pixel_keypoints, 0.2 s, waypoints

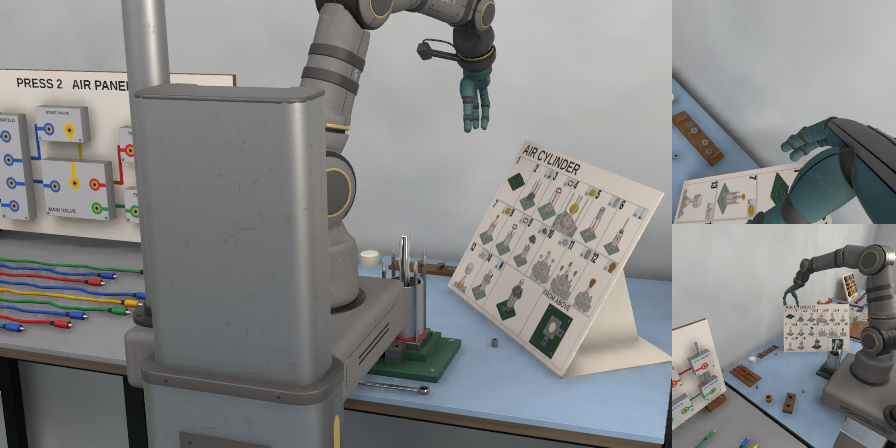R 236 -171 1691, -1 98 17, 35 -16 92, 75, tips 12 -4 105, 18 83 106, 3 83 105. Base. Camera 1414, -2 -96 -27

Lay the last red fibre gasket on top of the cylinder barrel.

R593246525595352524592345529t500499500i500500500m500500500 B500500500
